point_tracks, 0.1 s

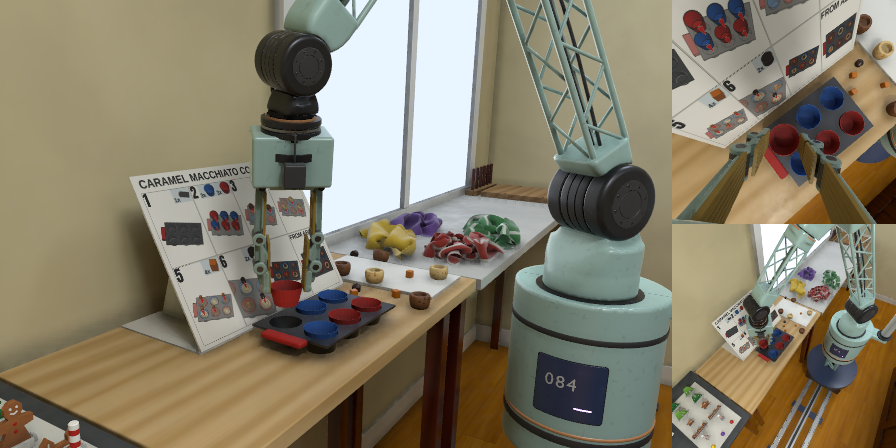R -81 84 947, -6 92 38, 98 -2 20, 53. Base. Camera 397, 2 -98 -21
0: (287.6, 205.7, 0.901)
1: (263.2, 275.1, 0.939)
2: (307.6, 273.4, 0.954)
base: (0.000, 0.000, 0.000)

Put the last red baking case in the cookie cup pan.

0: (287.7, 209.1, 0.902)
1: (264.6, 278.2, 0.941)
2: (306.3, 276.6, 0.955)
